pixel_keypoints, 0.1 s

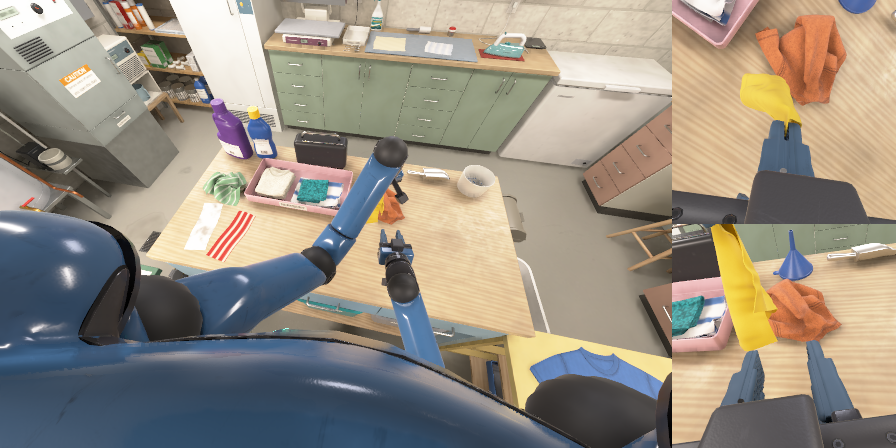R 181 36 746, 6 -56 83, 100 5 -3, 40. L 144 -117 732, 8 20 98, 96 -29 -2, 2. Base. Camera 850, 0 -53 -85

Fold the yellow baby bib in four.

R559552500544514500562515500 L547422500545445500541446500 B500500500
